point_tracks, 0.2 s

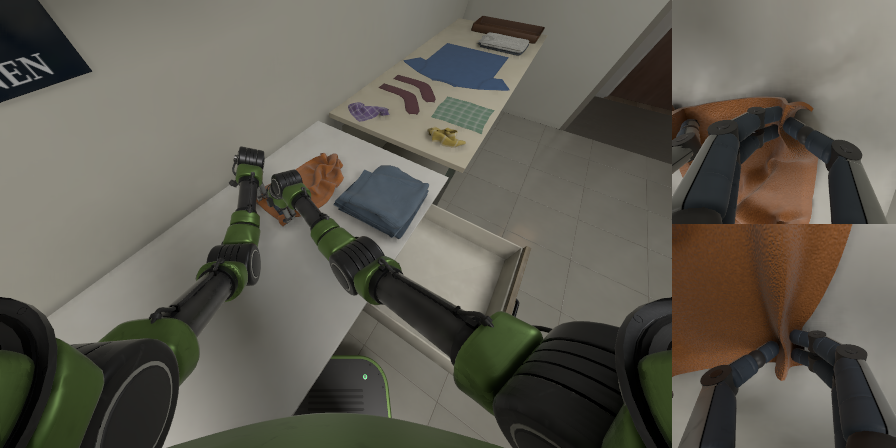R -201 -31 919, 0 57 82, 76 53 -37, 11, tips 0 -14 143, 12 14 145, -12 14 145. L -307 -117 952, 0 57 82, -60 -66 46, 0, tips 0 7 141, 12 -9 144, -12 -10 145. Base. Head 0 55. Camera 1553, 0 -57 -82
0: (277.2, 194.4, 0.820)
1: (280.7, 213.1, 0.924)
2: (286.2, 217.2, 0.913)
3: (0.000, -0.014, 0.143)
4: (0.012, 0.014, 0.145)
5: (-0.012, 0.014, 0.145)
10: (250.1, 171.6, 0.854)
11: (257.9, 192.4, 0.957)
12: (260.1, 195.4, 0.947)
13: (0.000, 0.007, 0.141)
14: (0.012, -0.009, 0.144)
15: (-0.012, -0.010, 0.145)
base: (0.000, 0.000, 0.000)
head: (0.001, 0.958)

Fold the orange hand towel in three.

0: (277.5, 195.1, 0.823)
1: (281.9, 214.4, 0.925)
2: (285.4, 217.1, 0.917)
3: (0.000, 0.002, 0.136)
4: (0.012, 0.001, 0.141)
5: (-0.012, 0.002, 0.141)
10: (250.2, 171.6, 0.854)
11: (257.9, 192.4, 0.957)
12: (260.1, 195.4, 0.948)
13: (0.000, -0.013, 0.129)
14: (0.012, 0.009, 0.136)
15: (-0.012, 0.009, 0.136)
head: (-0.002, 0.958)
